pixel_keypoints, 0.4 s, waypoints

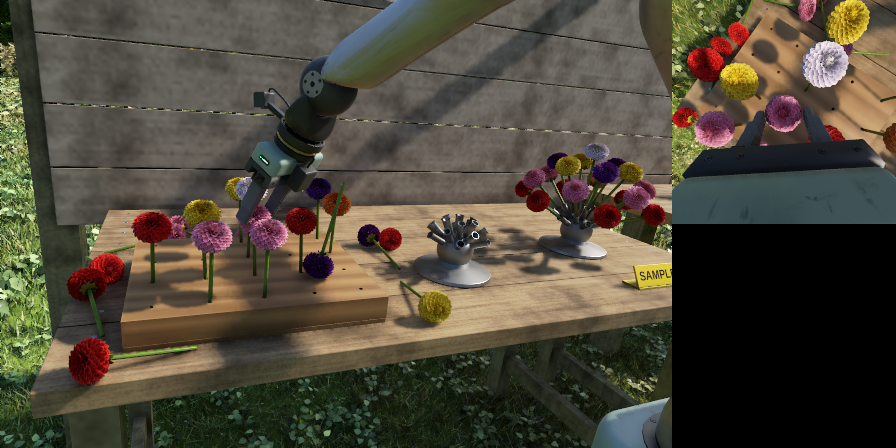R -121 -21 690, -50 72 49, 51 -21 84, 55. Base. Camera 349, 8 -95 -30

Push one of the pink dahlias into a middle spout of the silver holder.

R452400511 B500500500
